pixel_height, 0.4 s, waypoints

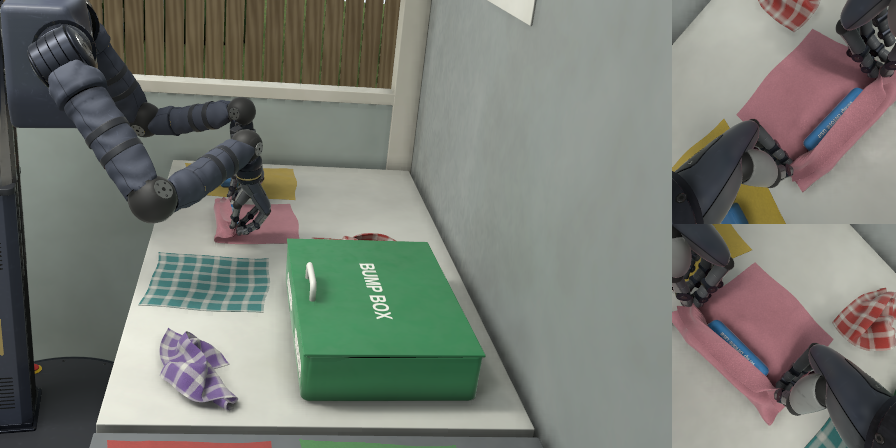R -174 798 1818, -50 87 -4, 80 47 36, 0, tips 13 37 124, 17 51 126, 4 50 125, -13 47 122, -28 49 109. L -203 798 2010, -50 87 -4, -87 -50 7, 0, tips 12 -38 125, 17 -49 125, 4 -51 126, -13 -47 121, -27 -49 109. Base. Camera 832, 3 39 92, 100 -8 0

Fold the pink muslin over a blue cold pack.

R237226029500500500501t505523491i502485494m501494497r500501500l500501500 L234196029500500500500t505474490i502513495m500507496r500500500l500499500 B500500500
